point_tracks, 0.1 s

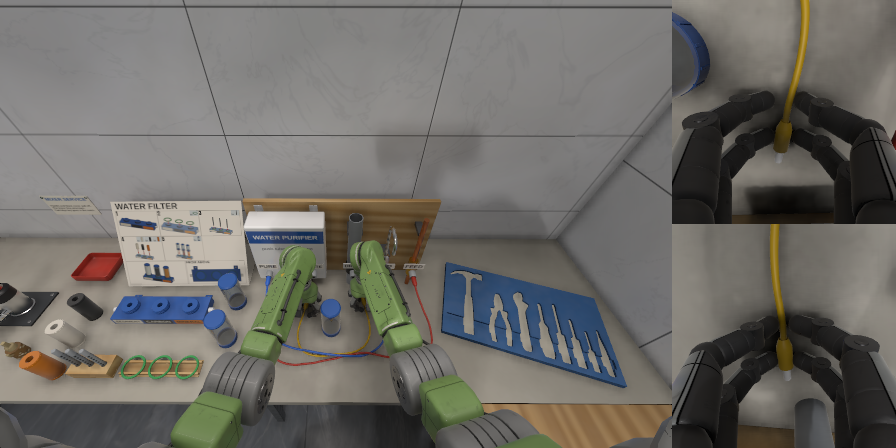R 94 262 894, 5 70 71, -100 9 -2, 7, tips 18 -11 147, 18 12 147, -18 15 147, -18 -13 148. L -100 276 881, 0 71 71, -100 -5 5, 15, tips 19 15 146, 18 -16 146, -18 -16 146, -18 16 146. Base. Camera 831, 0 -71 -70
0: (364.6, 282.7, 0.808)
1: (367.7, 302.1, 0.894)
2: (359.4, 302.9, 0.893)
3: (0.018, -0.011, 0.147)
4: (0.018, 0.012, 0.147)
5: (-0.018, 0.015, 0.147)
6: (-0.018, -0.013, 0.148)
10: (301.0, 288.0, 0.796)
11: (298.9, 307.6, 0.882)
12: (309.6, 308.3, 0.880)
13: (0.019, 0.015, 0.146)
14: (0.018, -0.016, 0.146)
15: (-0.018, -0.016, 0.146)
16: (-0.018, 0.016, 0.146)
base: (0.000, 0.000, 0.000)

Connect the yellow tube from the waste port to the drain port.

0: (364.9, 283.3, 0.810)
1: (367.0, 303.0, 0.895)
2: (361.0, 303.6, 0.895)
3: (0.018, -0.006, 0.147)
4: (0.018, 0.007, 0.147)
5: (-0.018, 0.015, 0.148)
6: (-0.018, -0.013, 0.146)
10: (301.1, 288.5, 0.798)
11: (300.2, 308.3, 0.883)
12: (308.7, 308.8, 0.882)
13: (0.019, 0.011, 0.146)
14: (0.018, -0.012, 0.146)
15: (-0.018, -0.012, 0.146)
16: (-0.018, 0.012, 0.146)
